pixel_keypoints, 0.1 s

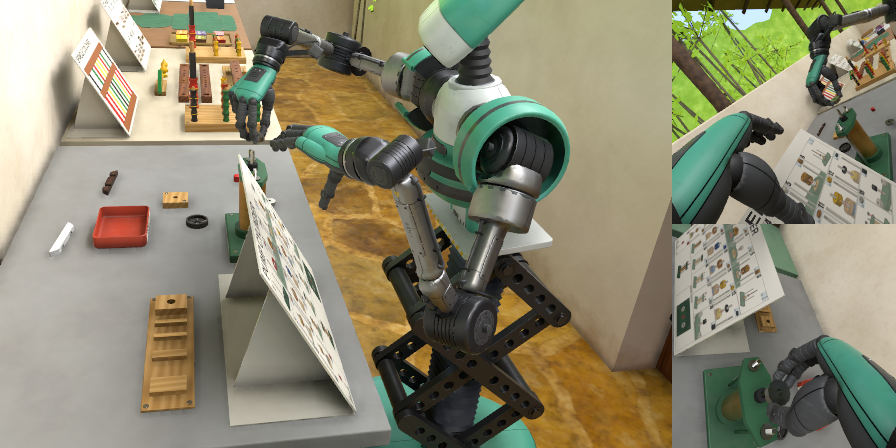R -166 -189 1350, -6 89 46, -48 38 -79, 24, tips 15 25 124, 24 64 126, 6 63 125, -10 43 56, -22 42 51. L -48 -84 1064, -45 48 75, 49 84 -23, 96, tips 15 12 123, 21 -106 124, 4 -106 125, -13 -107 122, -28 -104 102. Base. Camera 1536, 7 -89 -46

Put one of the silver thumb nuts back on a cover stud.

R419287473423372469414377478t501515496i499492498m500494498r500500500l501499501 L503359500487466500454380500
